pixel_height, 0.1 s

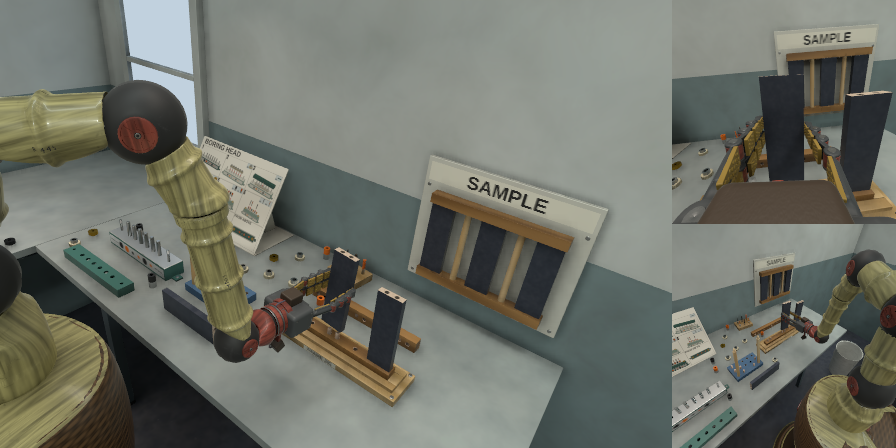R 53 612 818, 66 8 74, 74 4 -67, 61. Base. Camera 812, 4 48 88, 100 -9 0

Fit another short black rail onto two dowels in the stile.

R334290189503493492491 B500500500
